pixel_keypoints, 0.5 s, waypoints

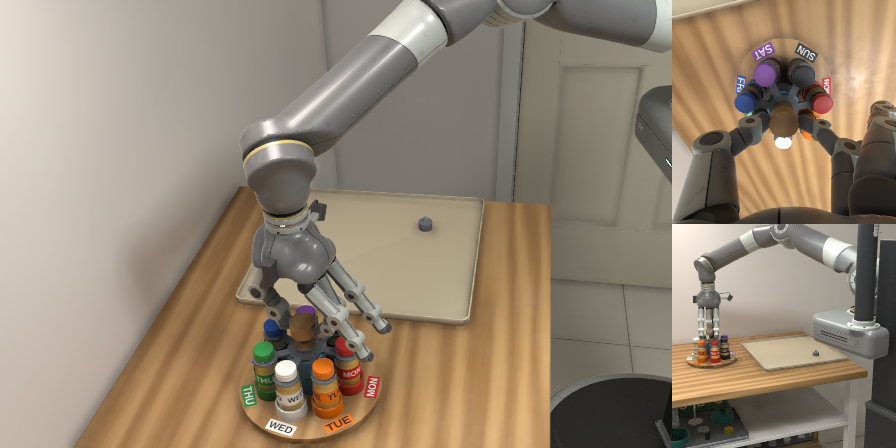R -50 143 1078, 8 82 57, 89 19 -41, 33, tips 0 -29 175, 30 115 165, 0 27 177, -30 114 165. Camera 864, -8 -82 -57

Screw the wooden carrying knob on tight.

R456547499463631504467657495t500523492i500490507m500466486r500486509
